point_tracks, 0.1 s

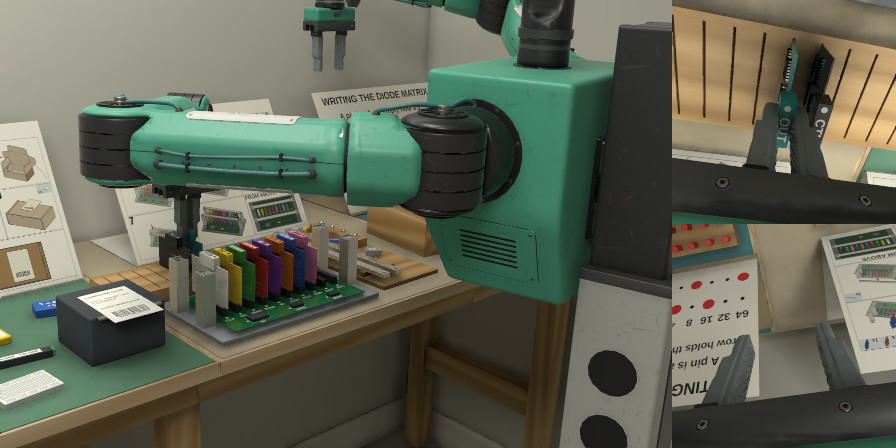R -16 -346 1830, -3 96 29, -74 18 -65, 50. L -262 14 1484, -4 96 28, -75 16 -64, 11. Base. Camera 549, 3 -96 -29
0: (328.8, 6.9, 1.795)
1: (339.4, 62.9, 1.853)
2: (315.3, 64.7, 1.808)
10: (185.7, 164.2, 1.450)
11: (178.6, 232.2, 1.474)
12: (193.6, 229.3, 1.493)
base: (0.000, 0.000, 0.000)

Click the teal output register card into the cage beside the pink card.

0: (328.9, 6.8, 1.795)
1: (339.5, 62.8, 1.853)
2: (315.4, 64.6, 1.807)
10: (186.1, 144.8, 1.439)
11: (181.6, 213.1, 1.467)
12: (191.5, 211.4, 1.480)
